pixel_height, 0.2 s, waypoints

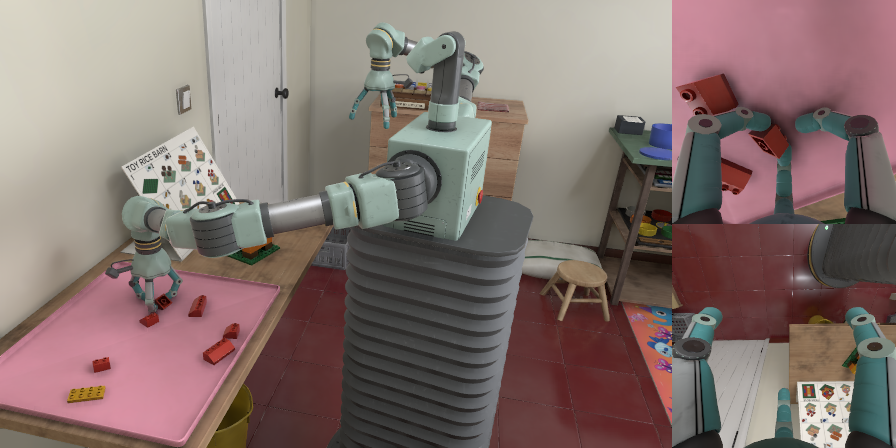R 143 446 1750, 0 100 0, -70 0 -71, 142, tips 0 -82 147, 71 41 147, -71 41 147. L -419 770 1162, 0 100 0, -93 0 38, 32, tips 0 22 133, 22 -12 134, -22 -12 134. Base. Camera 777, 1 42 91, 100 -3 0

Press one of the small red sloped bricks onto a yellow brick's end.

R376117331500500500500 L156298021500500500485t500500499i492500496m508500497 B499499500
